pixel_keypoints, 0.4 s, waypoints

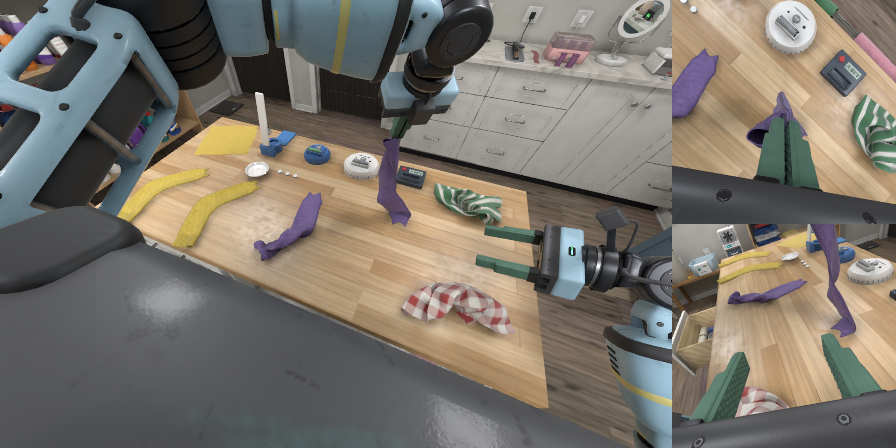R 280 40 435, -80 -18 58, 54 -65 53, 68. L 125 -187 477, -5 25 97, 99 -11 8, 2. Base. Head 22 52. Camera 1384, 0 -62 -79

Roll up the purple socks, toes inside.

R740558502645557501654507501 L563315551548384534540385534 B500500500
